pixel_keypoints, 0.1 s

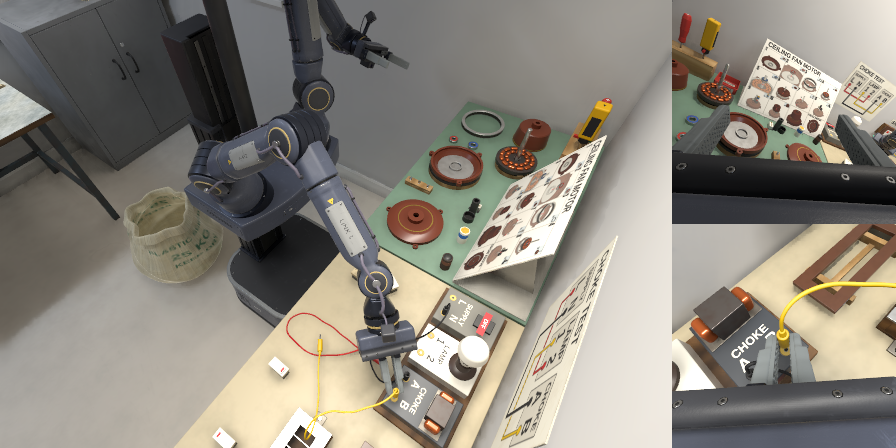R 117 325 744, 18 98 7, -98 19 -9, 11. L 179 -481 1118, 72 57 -39, -62 28 -73, 110. Base. Camera 876, -4 -61 -79

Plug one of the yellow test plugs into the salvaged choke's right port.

R546654500561738499552742501 L528238500 B500500500
